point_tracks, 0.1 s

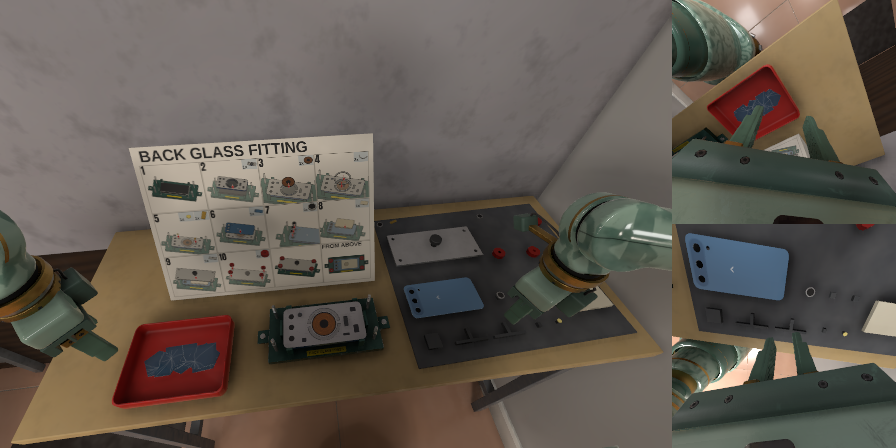R 308 145 482, -1 66 75, 87 -36 34, 24. L -347 162 415, 0 67 74, -79 -46 41, 56. Base. Head -7 49. Camera 547, 0 -66 -75
0: (562.4, 271.3, 0.392)
1: (510.2, 316.0, 0.475)
2: (527.5, 303.8, 0.489)
10: (27.7, 295.0, 0.326)
11: (82.7, 319.6, 0.430)
12: (106.2, 352.4, 0.399)
base: (0.000, 0.000, 0.000)
head: (-0.119, 0.849)

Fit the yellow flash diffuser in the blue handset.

0: (605.5, 269.2, 0.397)
1: (544.0, 311.2, 0.483)
2: (564.8, 304.0, 0.492)
10: (27.9, 294.9, 0.326)
11: (82.7, 319.5, 0.431)
12: (106.2, 352.3, 0.399)
